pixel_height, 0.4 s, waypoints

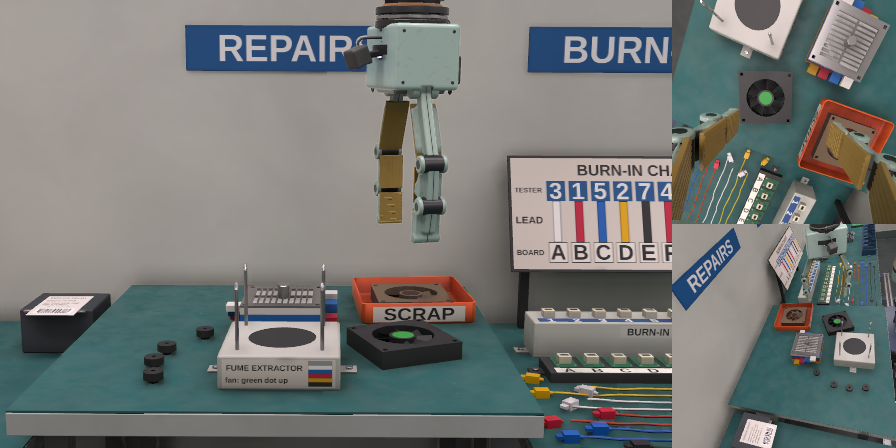R 91 171 1052, -1 100 2, -27 -2 96, 120. Base. Camera 334, 0 17 99, 100 0 0

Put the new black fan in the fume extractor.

R399278093498491500500 B500500500
